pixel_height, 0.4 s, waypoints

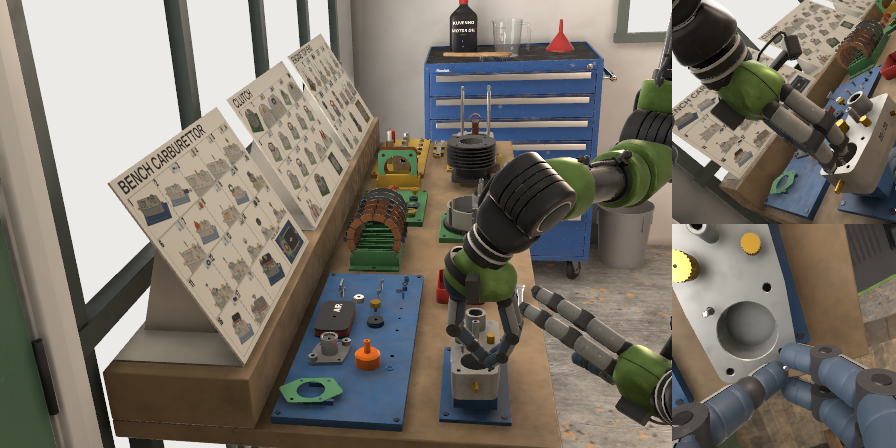R 168 520 820, 11 99 2, 92 -9 -37, 0, tips 0 -6 145, 12 7 147, -12 5 146. L 236 445 735, -56 -6 82, 50 76 40, 126, tips 0 75 145, 12 -74 147, -12 -74 147. Base. Camera 608, -2 37 93, 100 6 0

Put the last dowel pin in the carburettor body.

R487354086t500502499i500495498m500501501 L561333163499500500500 B500499500
